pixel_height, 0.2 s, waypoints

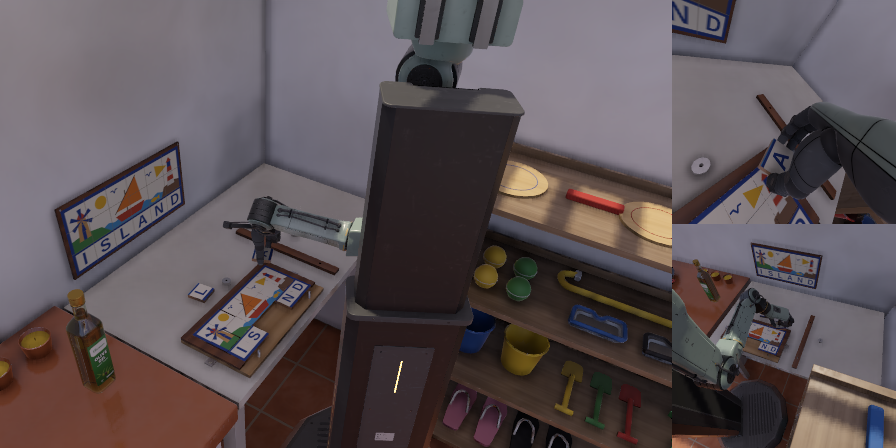R -136 1042 1264, -1 100 1, 5 -1 100, 51, tips 20 20 149, 31 90 150, 8 90 150, -14 52 67. Base. Camera 1145, 5 59 81, 100 -8 0

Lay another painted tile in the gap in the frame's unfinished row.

R265265095498515499485t501514498i500493499m500493499r500500500 B500500500
